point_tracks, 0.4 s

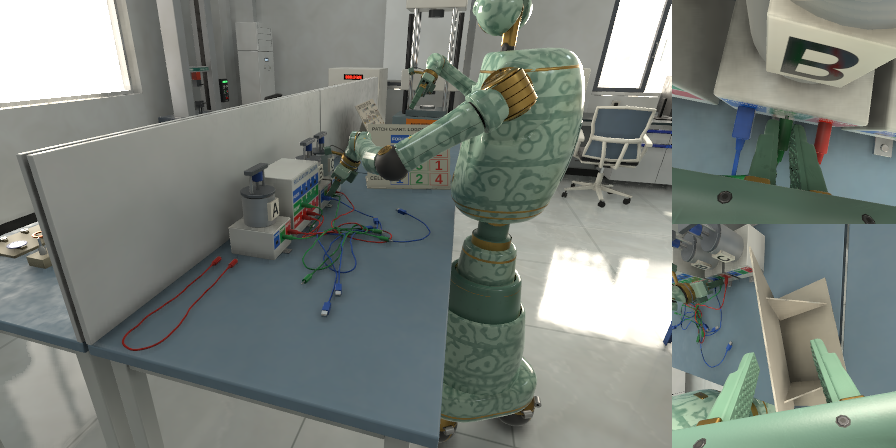R 333 -518 1656, -51 86 -9, 0 10 99, 50. L -16 -111 1370, -46 74 49, 31 -38 87, 12. Base. Camera 499, 1 -92 -40
0: (426.2, 79.5, 1.666)
1: (414.2, 99.0, 1.621)
2: (411.0, 105.8, 1.691)
10: (346.6, 164.3, 1.312)
11: (331.8, 190.3, 1.384)
12: (329.0, 193.1, 1.357)
base: (0.000, 0.000, 0.000)

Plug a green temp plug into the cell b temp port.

0: (425.7, 79.6, 1.668)
1: (413.7, 99.2, 1.622)
2: (410.5, 106.0, 1.692)
10: (343.7, 164.3, 1.315)
11: (328.3, 190.6, 1.383)
12: (326.5, 192.4, 1.365)
base: (0.000, 0.000, -0.001)
